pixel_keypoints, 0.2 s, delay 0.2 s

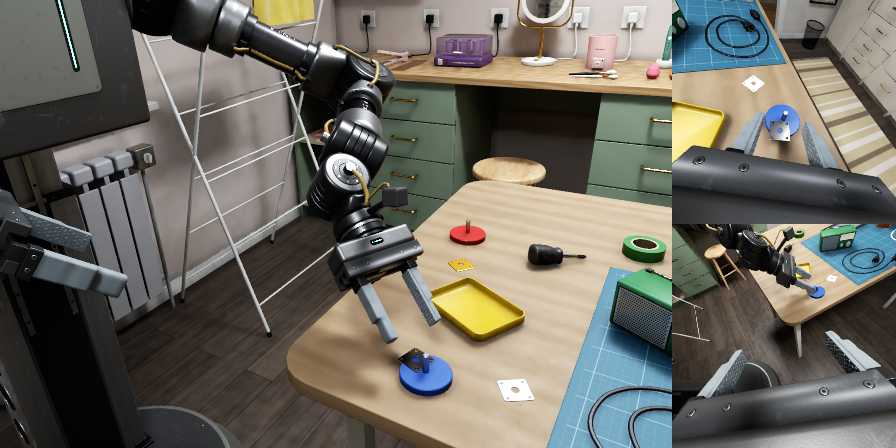R -231 33 500, 65 35 67, 61 29 -74, 110. L 91 122 650, 42 82 -38, -87 26 -42, 54. Camera 454, -6 -90 -43

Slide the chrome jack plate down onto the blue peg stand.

R125482500 L527531499554666505592640499
